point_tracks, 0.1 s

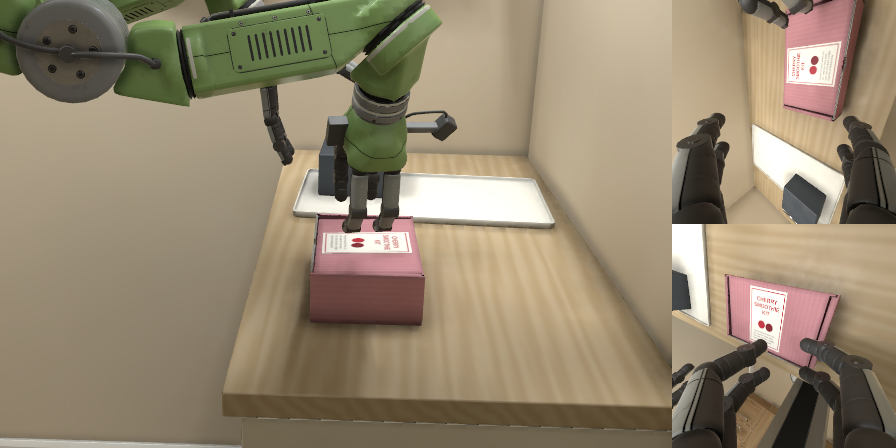R 29 -21 1072, -11 69 71, 17 72 -67, 35, tips 18 -26 146, 18 26 147, -18 25 147, -18 -25 146. L -11 -141 1209, 62 74 26, -78 58 22, 126, tips 19 74 147, 18 -74 147, -18 -74 147, -18 74 147. Base. Camera 481, 3 -94 -34
0: (373.9, 128.1, 0.987)
1: (355.3, 189.1, 1.091)
2: (364.0, 222.2, 1.054)
3: (0.018, -0.026, 0.146)
4: (0.018, 0.026, 0.147)
5: (-0.018, 0.025, 0.147)
6: (-0.018, -0.025, 0.146)
10: (269.4, 46.9, 1.178)
11: (284.9, 150.4, 1.225)
12: (370.0, 83.9, 1.193)
13: (0.019, 0.074, 0.147)
14: (0.018, -0.074, 0.147)
15: (-0.018, -0.074, 0.147)
16: (-0.018, 0.074, 0.147)
base: (0.000, 0.000, 0.000)

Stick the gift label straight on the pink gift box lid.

0: (382.6, 115.0, 0.946)
1: (364.9, 182.2, 1.049)
2: (373.0, 215.7, 1.010)
5: (-0.018, 0.027, 0.146)
10: (269.9, 47.2, 1.179)
11: (285.3, 150.6, 1.225)
12: (370.4, 84.2, 1.194)
13: (0.019, 0.075, 0.147)
